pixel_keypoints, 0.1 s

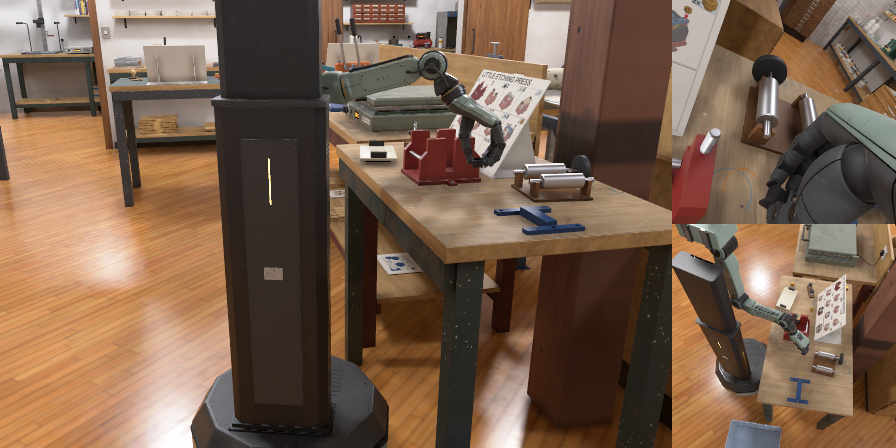R 366 -170 1540, 1 95 32, 96 8 -26, 18, tips 16 37 149, 27 73 150, 5 76 151, -16 88 146. Base. Camera 1300, 0 -95 -32

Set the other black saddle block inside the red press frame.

R641308499634379500642380499t505524492i499491498m500498500r500500500 B500500500
